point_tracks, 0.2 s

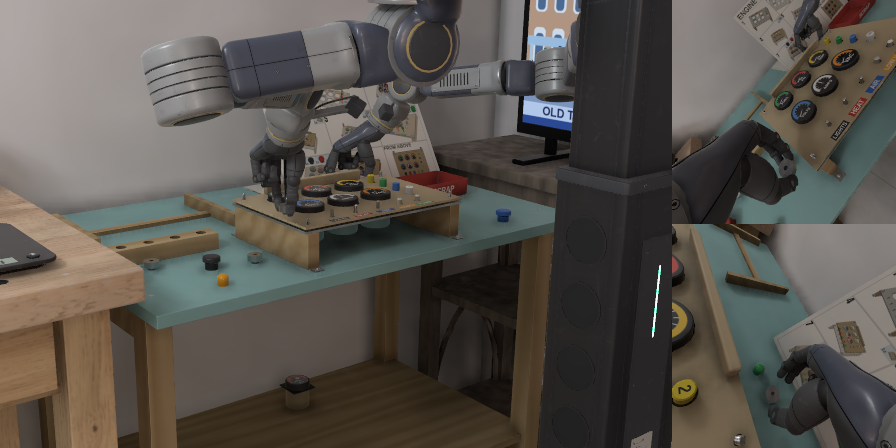R 30 -80 1953, -1 96 27, -97 -7 22, 38, tips 15 20 124, 24 74 126, 6 73 125, -10 40 66, -22 39 60. L -79 -32 1525, -1 96 28, 29 27 -92, 18, tips 16 -29 124, 23 -61 126, 6 -62 125, -10 -41 58, -22 -41 52. Base. Camera 500, 1 -96 -27
0: (350.6, 126.7, 1.920)
1: (363.6, 185.0, 1.946)
2: (336.0, 183.2, 1.959)
3: (0.015, 0.020, 0.124)
4: (0.024, 0.074, 0.126)
5: (0.006, 0.073, 0.125)
6: (-0.010, 0.040, 0.066)
7: (-0.022, 0.039, 0.060)
10: (285.8, 129.8, 1.492)
11: (288.9, 206.3, 1.507)
12: (283.1, 200.4, 1.542)
13: (0.016, -0.029, 0.124)
14: (0.023, -0.061, 0.126)
15: (0.006, -0.062, 0.125)
16: (-0.010, -0.041, 0.058)
17: (-0.022, -0.041, 0.052)
base: (0.000, 0.000, 0.000)

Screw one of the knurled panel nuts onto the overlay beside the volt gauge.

0: (350.7, 126.7, 1.920)
1: (363.6, 185.1, 1.947)
2: (336.1, 183.3, 1.959)
3: (0.015, 0.021, 0.124)
4: (0.024, 0.074, 0.125)
5: (0.006, 0.073, 0.126)
7: (-0.021, 0.039, 0.060)
10: (302.3, 125.5, 1.504)
11: (304.0, 200.3, 1.527)
12: (300.3, 196.8, 1.548)
13: (0.016, -0.041, 0.121)
14: (0.023, -0.057, 0.124)
15: (0.006, -0.056, 0.123)
16: (-0.010, -0.041, 0.056)
17: (-0.021, -0.041, 0.051)
